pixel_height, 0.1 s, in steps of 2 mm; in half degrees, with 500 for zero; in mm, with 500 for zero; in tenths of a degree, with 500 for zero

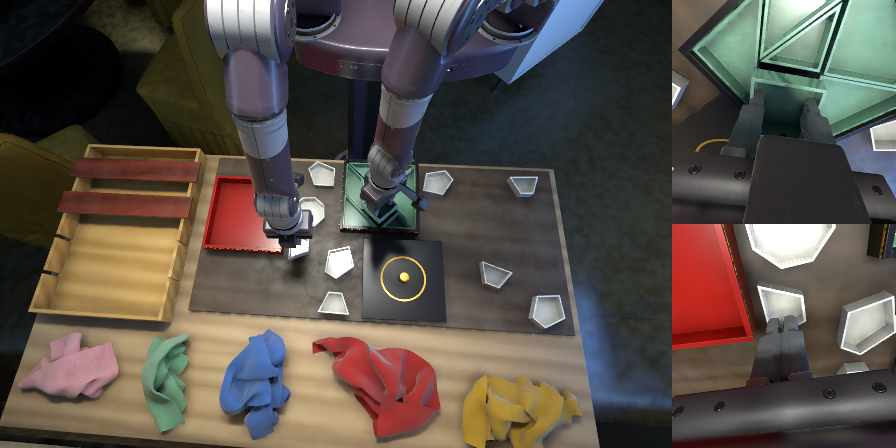R -119 756 240, 0 100 1, 100 0 -2, 3. L 81 767 325, 1 100 0, 75 -1 66, 39. Base. Camera 1645, -3 94 34, 100 3 0

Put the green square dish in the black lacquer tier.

R295237445500500500503 L379204439500500500507 B500500500
